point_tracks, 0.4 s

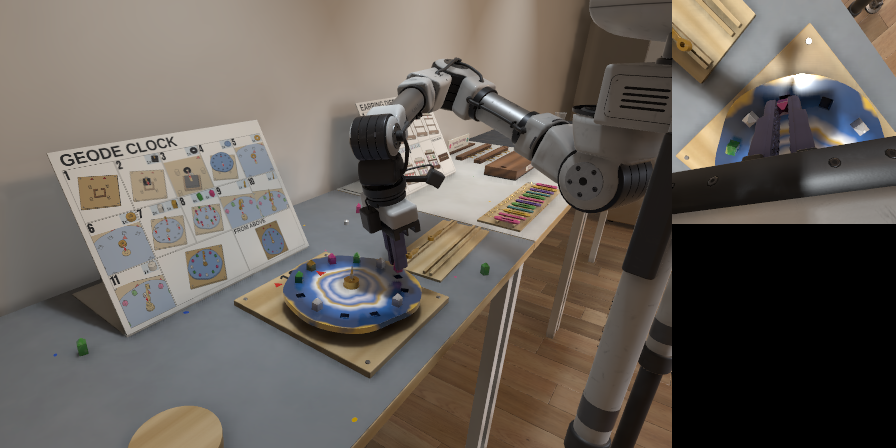R 107 62 762, 22 86 47, 38 37 -85, 11. Base. Camera 426, 1 -92 -38
0: (385.5, 197.3, 0.706)
1: (392.4, 254.7, 0.775)
2: (401.2, 262.4, 0.749)
base: (0.000, 0.000, 0.000)

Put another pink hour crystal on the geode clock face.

0: (385.8, 203.1, 0.711)
1: (394.2, 260.9, 0.775)
2: (399.9, 266.1, 0.758)
